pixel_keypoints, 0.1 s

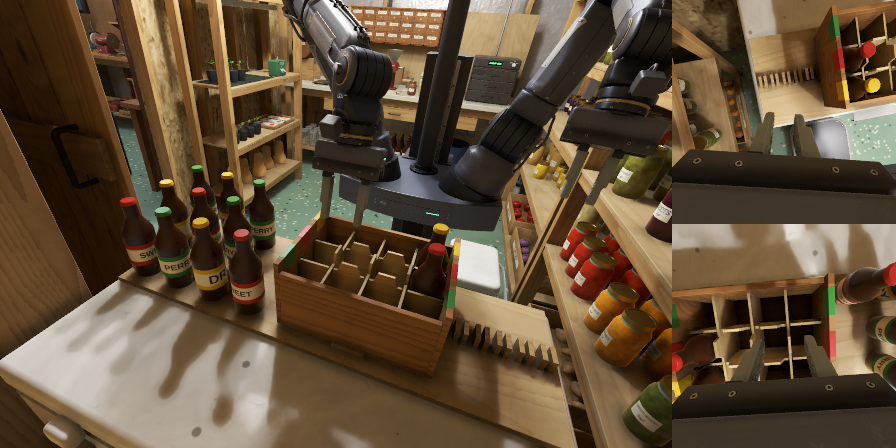R 9 -15 548, -14 94 31, -93 -23 29, 49. L 381 -47 497, -26 93 27, -80 -36 48, 23. Base. Camera 500, 5 -84 -53

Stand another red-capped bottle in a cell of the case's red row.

R479379490489492491453479491 L778338500 B500500500
